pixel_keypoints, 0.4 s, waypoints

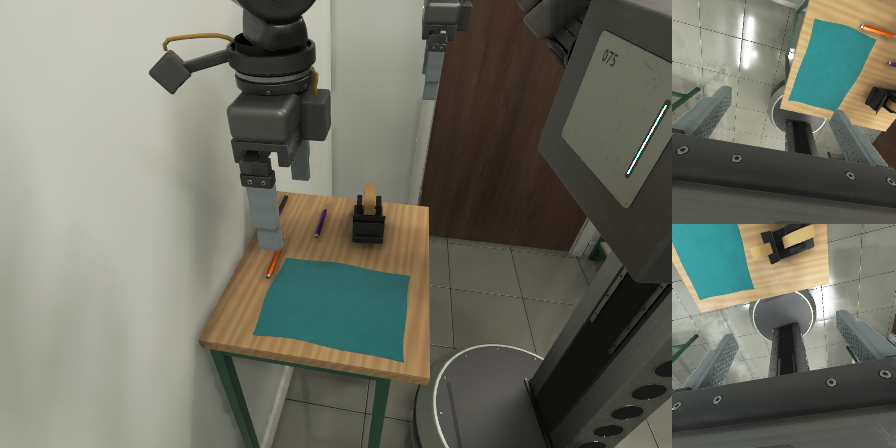R 157 -244 645, 0 77 64, 17 -63 76, 110. L -51 -25 400, 0 77 63, 16 -63 76, 110. Base. Camera 589, 0 -77 -63

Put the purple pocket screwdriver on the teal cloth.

R580194551553316593588298502 L453395597489513509432561663 B500500500
